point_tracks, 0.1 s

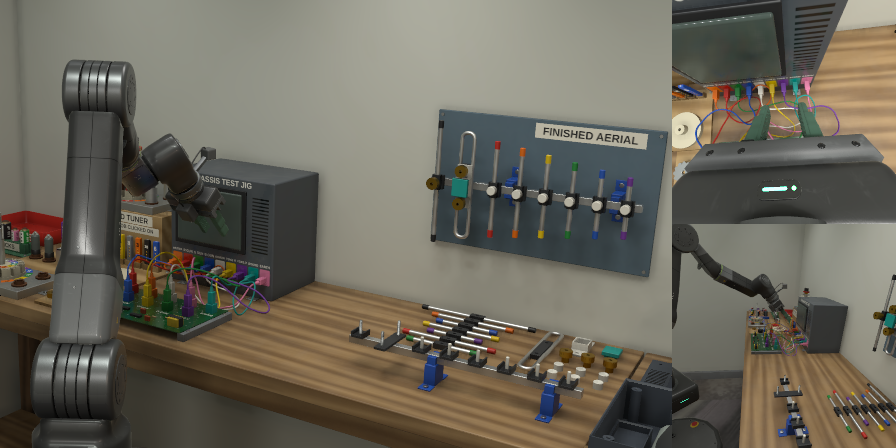R -261 8 1867, 30 62 73, 86 15 -48, 40. Base. Camera 644, 4 -97 -24
0: (189.1, 190.8, 1.780)
1: (201.7, 224.7, 1.882)
2: (224.0, 229.1, 1.853)
base: (0.000, 0.000, 0.000)

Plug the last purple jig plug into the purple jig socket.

0: (176.0, 173.4, 1.736)
1: (189.8, 209.4, 1.837)
2: (212.3, 213.6, 1.808)
